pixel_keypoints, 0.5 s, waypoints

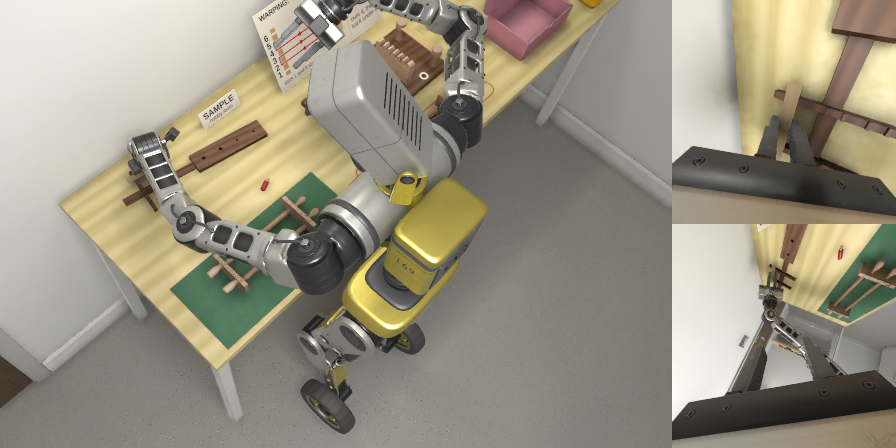R -107 -379 1522, -73 63 26, 69 65 32, 50. L -489 -140 1771, -26 18 95, 53 85 -1, 16. Base. Camera 1557, 6 -46 -89

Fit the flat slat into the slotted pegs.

R490188500 L308385473311411475306397475 B500500500
